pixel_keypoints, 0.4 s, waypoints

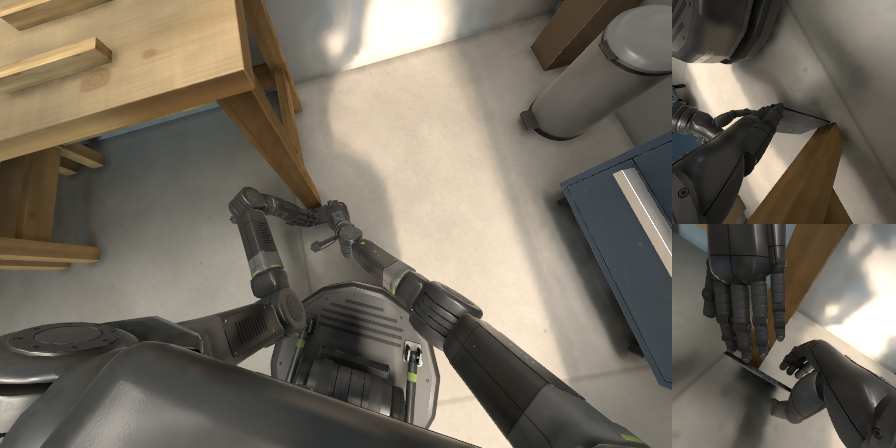R -21 -21 843, -10 11 99, -30 -95 7, 46, tips 15 16 124, 21 78 125, 4 78 126, -12 78 122, -27 80 109. L -154 -83 803, 17 -56 81, -60 -71 -36, 30, tips 56 -104 75, 27 -143 97, 5 -153 102, -18 -145 98, -39 -123 85. Base. Head 15 50. Camera 1011, -12 -22 -97

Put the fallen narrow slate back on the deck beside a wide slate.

R496482513496504511490475511t500500500i500500500m500500500r500500500l500500500 L445491505453458505459469499t501500500i500509509m500500500r500500500l500500500 B500500500
